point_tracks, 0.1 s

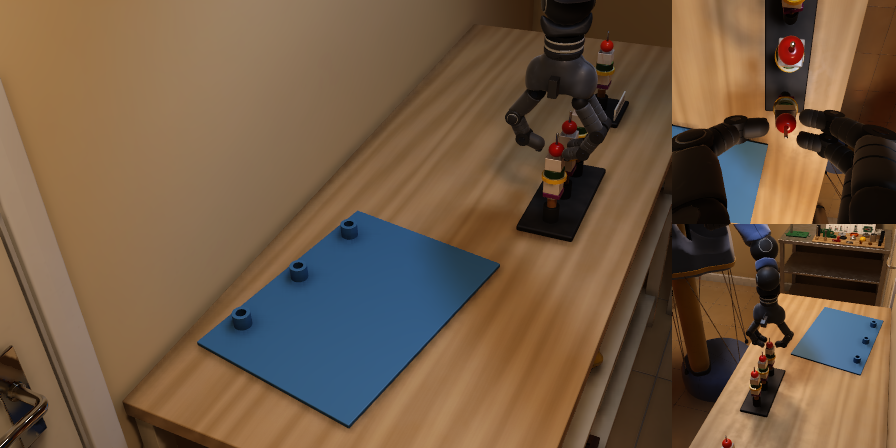R 366 -122 1399, 8 81 58, 88 22 -42, 34, tips 0 -29 159, 15 27 160, -15 27 160. Base. Camera 897, -8 -81 -58
0: (559.3, 84.9, 1.329)
1: (537.8, 146.9, 1.410)
2: (569.5, 152.8, 1.388)
3: (0.000, -0.029, 0.159)
4: (0.015, 0.027, 0.160)
5: (-0.015, 0.027, 0.160)
base: (0.000, 0.000, 0.000)

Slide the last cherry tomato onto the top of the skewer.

0: (559.7, 65.1, 1.308)
1: (530.7, 127.8, 1.394)
2: (577.4, 136.2, 1.361)
3: (0.000, -0.041, 0.168)
4: (0.015, 0.045, 0.176)
5: (-0.015, 0.045, 0.176)
